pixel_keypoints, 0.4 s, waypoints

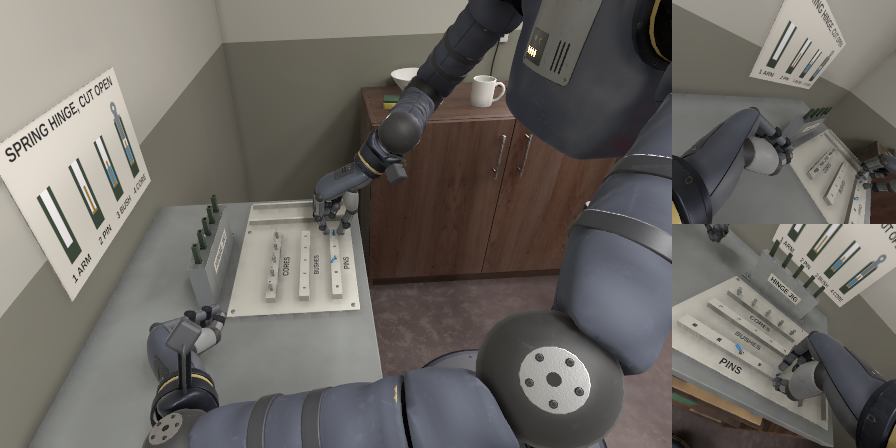R -5 9 803, -6 82 58, -100 -2 -7, 4, tips 15 33 125, 16 60 126, 7 44 74, -10 40 66, -21 39 60. L -170 127 576, 32 -24 91, 94 17 -29, 0, tips 14 -39 123, 21 -48 125, 4 -49 125, -12 -51 122, -28 -53 110. Base. Camera 499, -3 -81 -58

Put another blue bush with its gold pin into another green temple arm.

R500424500501506500491505500t500510500i501491500m500500500r500500500l500500500 L316705502385637502372632502t501497500i501498500m500500499r500500500l500500500 B500500500
